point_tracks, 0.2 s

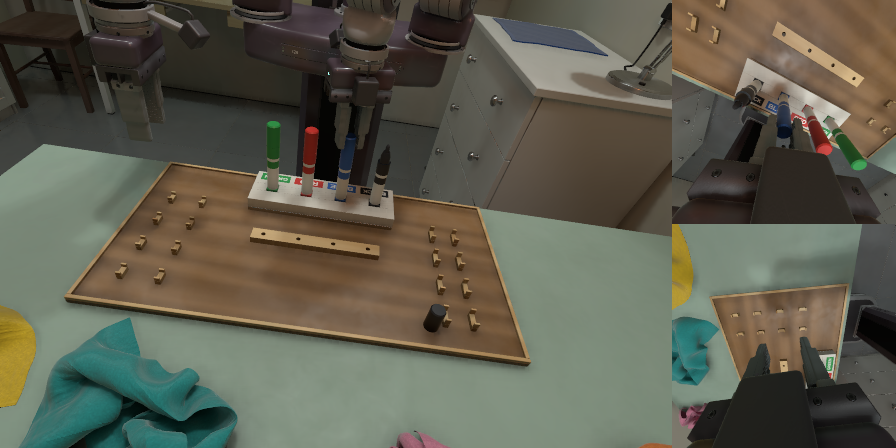R -269 -144 532, -13 75 65, -2 -66 75, 45. L 23 -143 627, -12 75 65, -97 5 -24, 22. Base. Camera 465, 12 -74 -66
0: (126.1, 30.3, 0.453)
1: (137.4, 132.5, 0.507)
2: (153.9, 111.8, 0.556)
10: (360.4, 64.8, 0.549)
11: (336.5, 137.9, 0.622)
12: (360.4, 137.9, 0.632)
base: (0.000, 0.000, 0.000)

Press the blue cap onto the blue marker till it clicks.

0: (126.2, 30.3, 0.454)
1: (137.5, 132.5, 0.508)
2: (154.0, 111.8, 0.556)
10: (360.7, 65.3, 0.549)
11: (332.7, 138.2, 0.621)
12: (364.5, 138.3, 0.635)
